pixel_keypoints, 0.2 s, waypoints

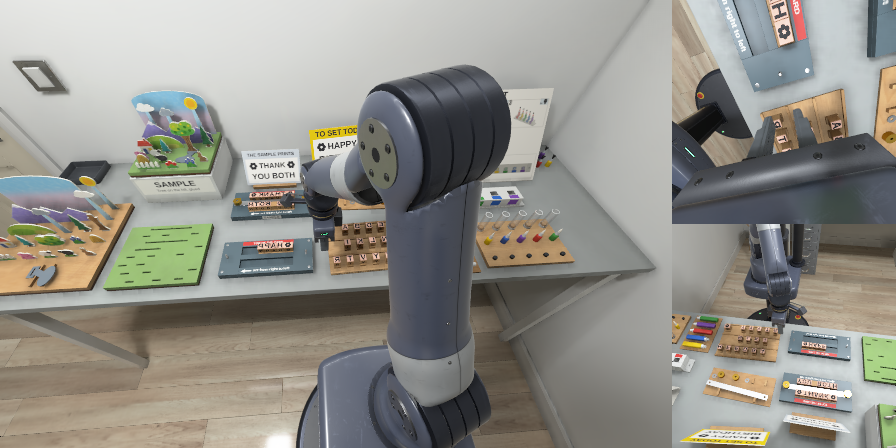R -31 44 724, 0 62 79, -9 -78 62, 29. Base. Camera 685, 0 -62 -78

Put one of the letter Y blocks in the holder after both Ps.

R510482497509538498507515498 B500500500
